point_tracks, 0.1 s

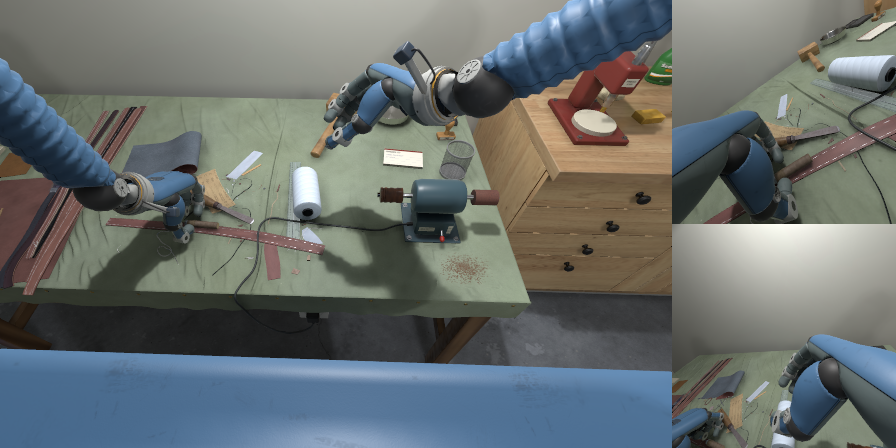R 0 -204 702, -71 41 57, 4 -79 61, 50, tips 26 37 198, 37 113 200, 7 113 199, -22 114 194. L -392 -3 916, 0 62 79, -10 78 -61, 18, tips 29 -44 176, 31 -107 178, 11 -70 119, -18 -65 106. Camera 740, 0 -61 -79
0: (379.4, 90.3, 0.634)
1: (334.2, 137.1, 0.681)
2: (335.4, 116.7, 0.724)
3: (0.026, 0.037, 0.198)
4: (0.037, 0.113, 0.200)
5: (0.007, 0.113, 0.199)
6: (-0.022, 0.114, 0.194)
10: (176.3, 191.9, 0.821)
11: (190.2, 227.5, 0.904)
12: (195.2, 216.6, 0.928)
13: (0.029, -0.044, 0.176)
14: (0.031, -0.107, 0.178)
15: (0.011, -0.070, 0.119)
16: (-0.018, -0.065, 0.106)

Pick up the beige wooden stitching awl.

0: (379.7, 90.3, 0.633)
1: (334.4, 137.1, 0.680)
2: (335.6, 116.8, 0.723)
3: (0.027, 0.037, 0.198)
10: (178.7, 196.9, 0.835)
11: (192.2, 231.3, 0.918)
12: (197.0, 220.5, 0.941)
13: (0.029, -0.044, 0.175)
14: (0.030, -0.106, 0.178)
